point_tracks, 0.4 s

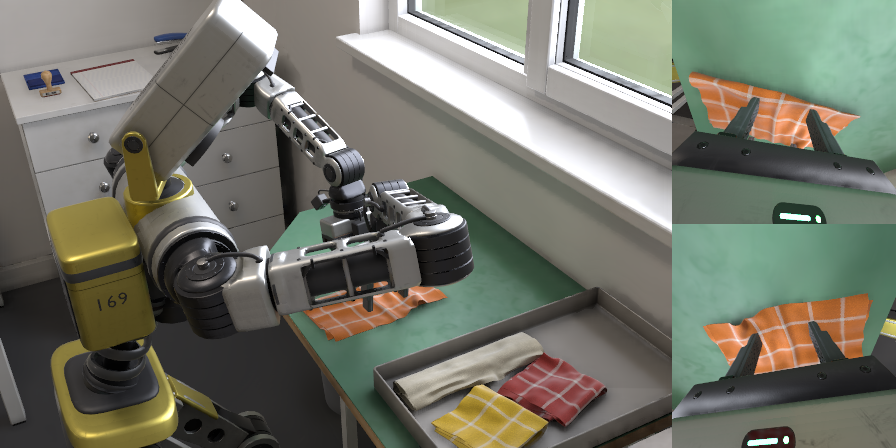R 90 131 1430, 0 82 57, -86 30 -42, 66. L 46 93 1498, 16 93 33, 86 -29 42, 66. Base. Camera 875, -5 -86 -50
0: (386.9, 241.5, 1.362)
1: (404.3, 287.7, 1.448)
2: (364.7, 303.6, 1.412)
10: (349.9, 212.7, 1.459)
11: (378.4, 265.0, 1.516)
12: (339.8, 279.5, 1.480)
base: (0.000, 0.000, 0.000)

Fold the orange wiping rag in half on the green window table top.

0: (384.9, 241.9, 1.366)
1: (403.1, 287.8, 1.452)
2: (362.6, 303.0, 1.418)
10: (350.7, 214.3, 1.460)
11: (380.4, 267.2, 1.514)
12: (341.0, 281.3, 1.480)
